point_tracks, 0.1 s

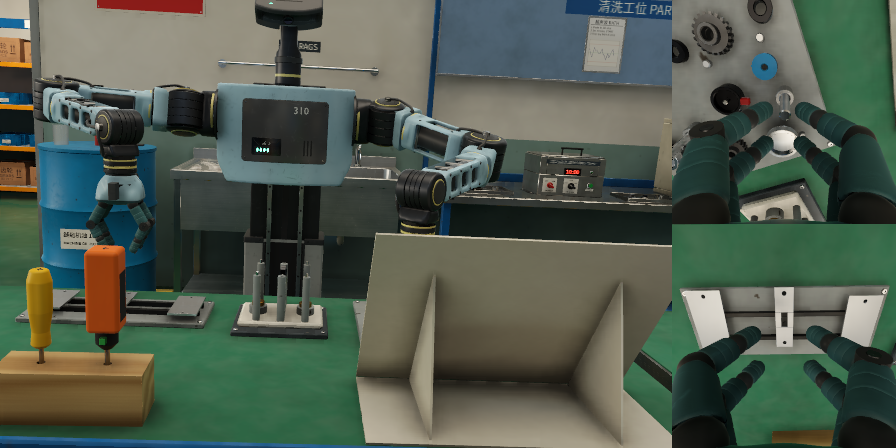R -410 37 1191, -5 98 20, 100 4 4, 39, tips 18 -28 131, 19 27 131, -19 27 131, -19 -27 131. L 133 158 1096, -5 98 20, -36 16 -92, 19, tips 18 17 131, 19 -18 131, -19 -18 131, -19 17 131. Base. Camera 415, 5 -98 -19
0: (119.7, 180.0, 1.168)
1: (105.4, 241.6, 1.190)
2: (136.4, 242.8, 1.192)
3: (0.018, -0.028, 0.131)
4: (0.019, 0.027, 0.131)
5: (-0.019, 0.027, 0.131)
6: (-0.019, -0.027, 0.131)
10: (415.6, 246.5, 1.073)
11: (407.6, 315.9, 1.078)
12: (413.1, 309.4, 1.114)
13: (0.018, 0.017, 0.131)
14: (0.019, -0.018, 0.131)
15: (-0.019, -0.018, 0.131)
16: (-0.019, 0.017, 0.131)
base: (0.000, 0.000, 0.000)

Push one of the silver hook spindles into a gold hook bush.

0: (119.7, 179.9, 1.167)
1: (105.2, 241.5, 1.190)
2: (136.5, 242.7, 1.192)
3: (0.019, -0.028, 0.131)
4: (0.019, 0.028, 0.131)
5: (-0.019, 0.028, 0.131)
10: (415.6, 246.5, 1.073)
11: (408.2, 315.3, 1.082)
12: (412.5, 310.1, 1.110)
13: (0.018, 0.013, 0.131)
14: (0.019, -0.013, 0.131)
15: (-0.019, -0.013, 0.131)
16: (-0.019, 0.012, 0.131)
